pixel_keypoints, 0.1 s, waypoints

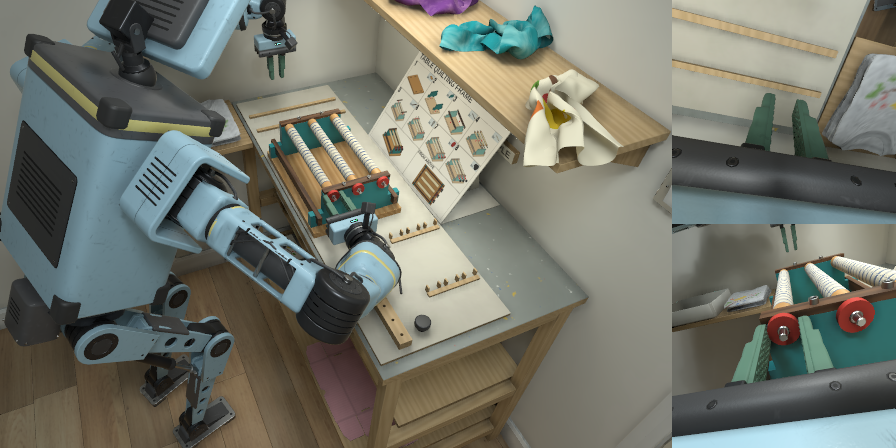R -3 -61 1285, -41 -66 63, 91 -27 31, 30. L -177 -447 1585, -4 70 71, -91 27 -31, 20. Base. Camera 992, 3 -70 -71

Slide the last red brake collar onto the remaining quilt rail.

R519510499494463504501459496 L438218500434277500446273500 B500500500
